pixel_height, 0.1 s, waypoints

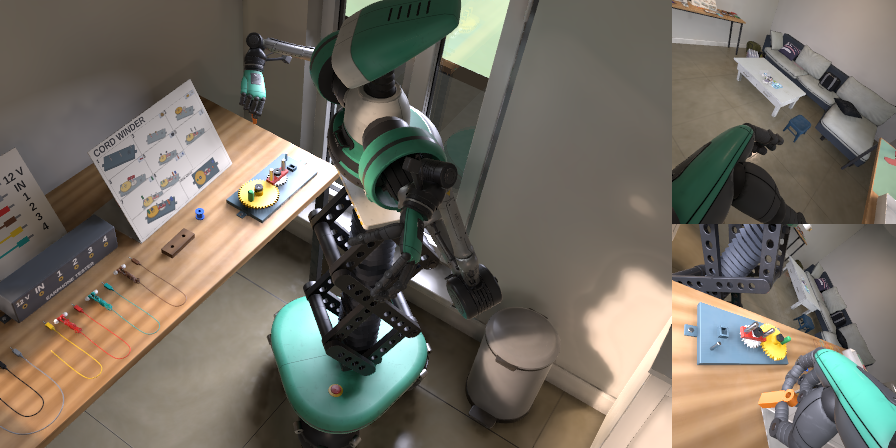R -150 1468 1867, -22 96 -16, 24 -11 -96, 4, tips 18 33 106, 19 59 108, 7 45 63, -10 43 56, -22 42 51. L 135 1044 903, -81 53 -24, -37 -15 92, 96, tips 15 12 123, 21 -106 124, 4 -106 125, -13 -107 122, -28 -104 102. Base. Camera 1613, 6 72 69, 100 -8 0

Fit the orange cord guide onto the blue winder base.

R280140107494448507496t500507496i501491495m500500501r500500500l500500500 L365265569500500500500 B500499500
